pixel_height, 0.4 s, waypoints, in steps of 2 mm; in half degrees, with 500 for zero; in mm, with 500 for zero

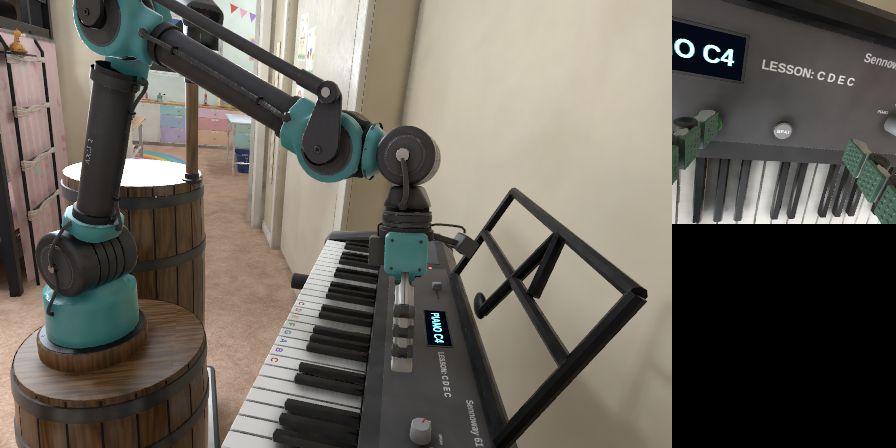R 124 319 460, 8 97 -21, -18 -20 -96, 116. Camera 1303, 4 31 95, 99 -11 0

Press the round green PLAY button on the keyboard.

R393308521499500500500
